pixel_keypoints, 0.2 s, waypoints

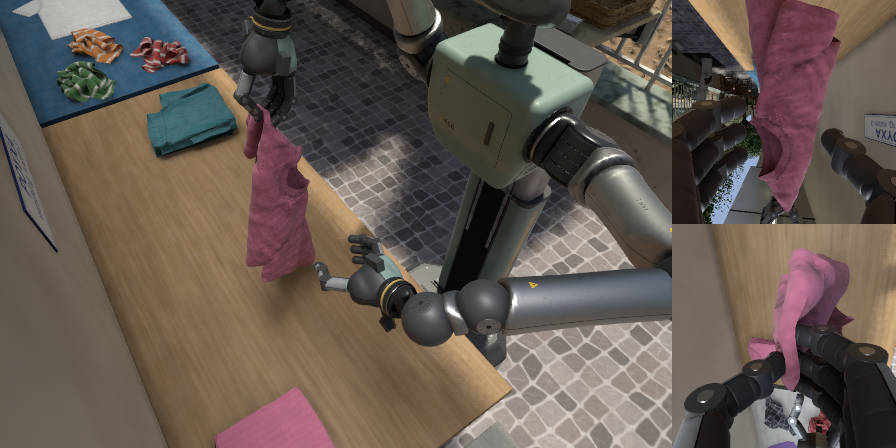R -132 -194 826, -20 73 66, 81 -25 53, 0, tips 0 -5 142, 23 11 147, 0 11 146, -23 11 147. L 7 64 850, -53 -30 79, -83 38 -41, 60, tips 0 39 145, 23 -37 147, 0 -38 147, -23 -37 147. Base. Camera 1898, -1 -64 -77

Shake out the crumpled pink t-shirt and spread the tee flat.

R432236500420336500430334500t500509495i500500500m500485493r500500500 L542598522484577521522549523t500500500i500500500m500500500r500500500 B500500500
